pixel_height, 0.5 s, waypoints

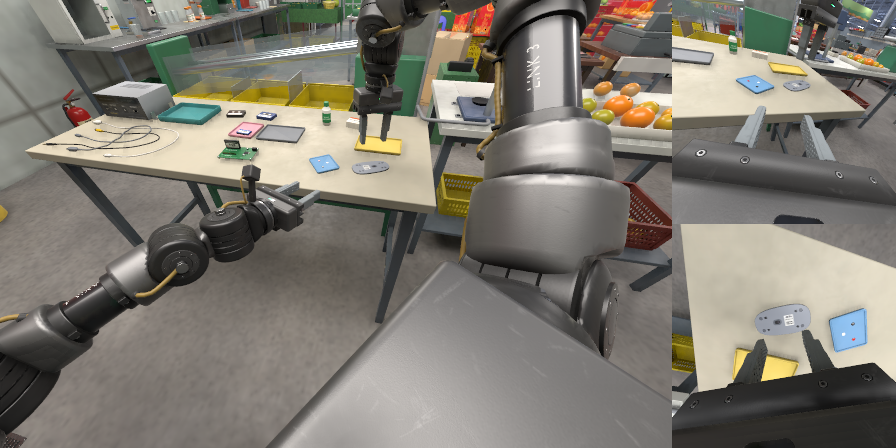R 100 309 634, 0 100 0, -96 0 -28, 50. L -72 351 453, 53 20 82, 84 0 -54, 50. Camera 404, 0 71 70, 100 0 0

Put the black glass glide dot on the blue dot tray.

done
